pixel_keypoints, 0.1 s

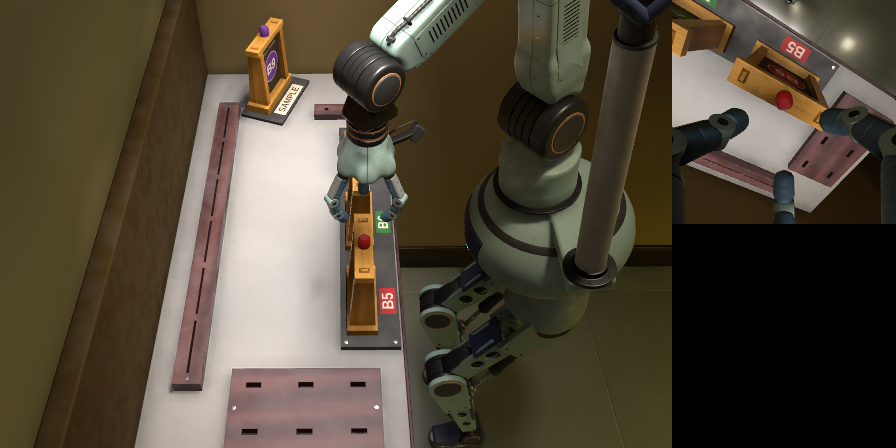R 45 -30 1111, 1 66 75, 0 75 -66, 61, tips 0 -39 147, 33 19 146, -33 19 147. Base. Camera 1095, -1 -66 -75

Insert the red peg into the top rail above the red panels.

done
